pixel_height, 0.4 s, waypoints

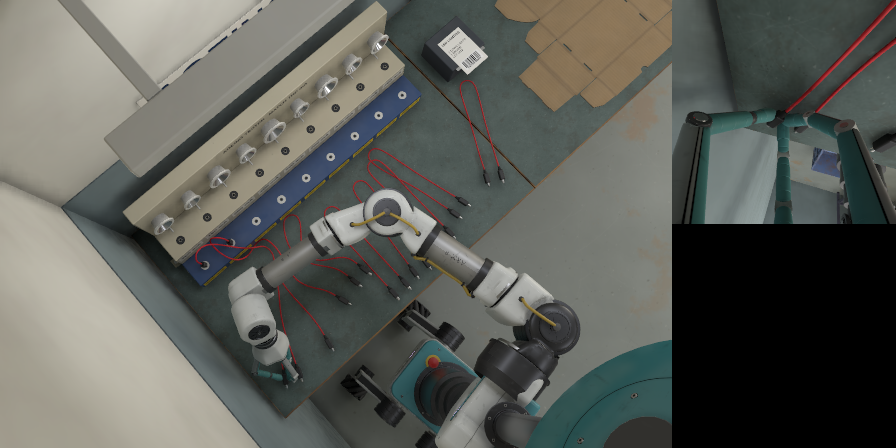R -127 1501 -105, 17 88 -45, 93 0 36, 4, tips 0 -17 197, 1 3 199, -5 2 200. Base. Camera 1525, 0 98 18, 100 0 0

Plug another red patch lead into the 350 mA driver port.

R281329062535467520535t500523492i469480481m536480479 B500500500
